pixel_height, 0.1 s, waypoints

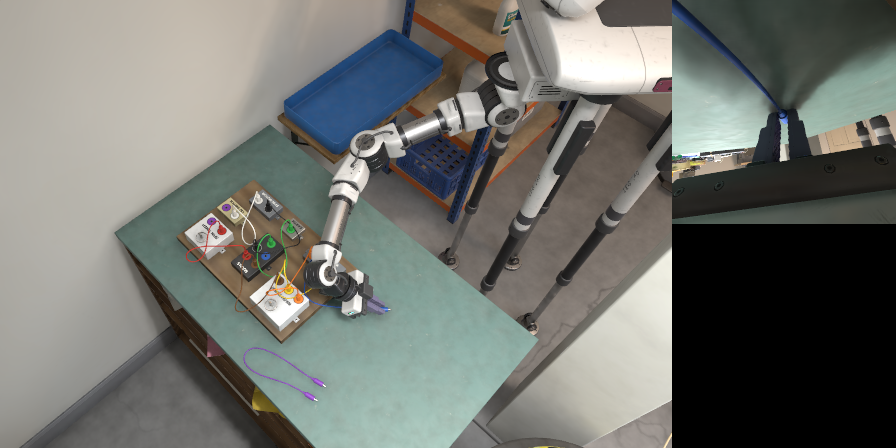R 144 1368 615, 70 71 -6, 8 1 100, 10. Base. Camera 1385, 2 84 54, 100 -2 0

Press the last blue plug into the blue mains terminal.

R379304032500500501490 B500500500
